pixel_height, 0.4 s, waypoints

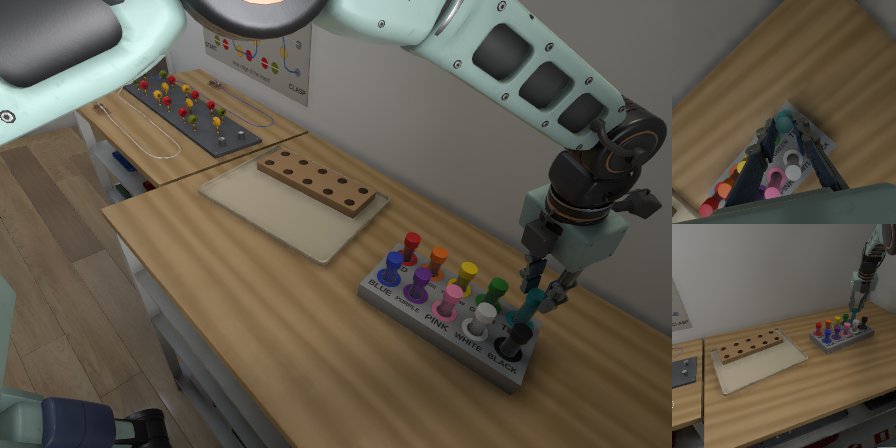R 354 402 348, 28 96 10, 33 0 -94, 27. Base. Camera 517, 7 65 76, 99 -10 0

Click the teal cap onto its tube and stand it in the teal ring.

R533298096500500500473 B500500500
